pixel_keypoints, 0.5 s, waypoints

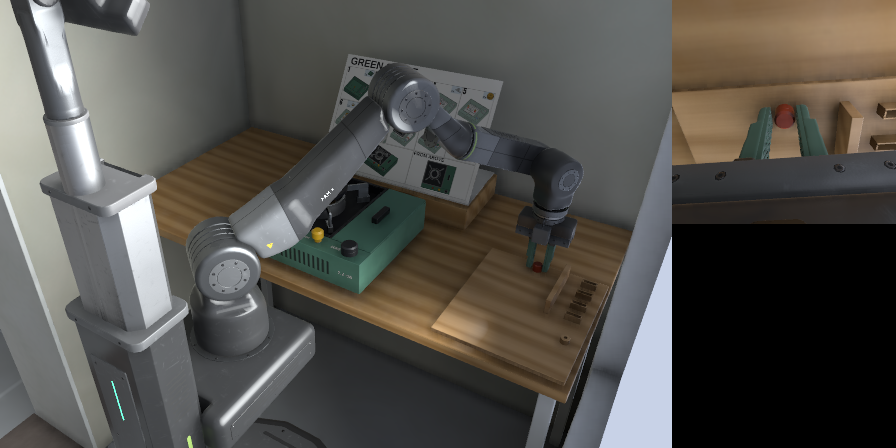R 441 85 1323, 1 84 54, 85 28 -45, 24. Base. Camera 829, -1 -84 -55

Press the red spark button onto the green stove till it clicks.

R709488499695554495705558503 B500500500
